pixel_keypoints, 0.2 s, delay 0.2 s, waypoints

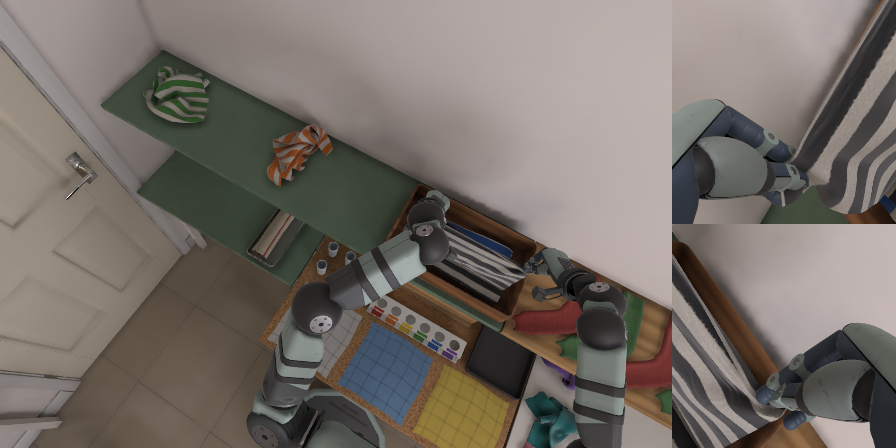R 434 101 865, -22 31 92, 21 -91 36, 0, tips 10 43 103, 18 38 104, 2 46 109, -11 38 102. L 217 -17 912, -13 29 95, -63 71 -31, 0, tips 11 -37 105, 18 -43 106, 4 -44 106, -10 -38 102. Base. Camera 1431, 6 -42 -91

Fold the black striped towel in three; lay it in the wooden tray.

R727555512686578511687565511t508528484i497483491m502484491r500500500 L607469512585500511589490511t506466482i497520490m500511494r500500500 B500499500
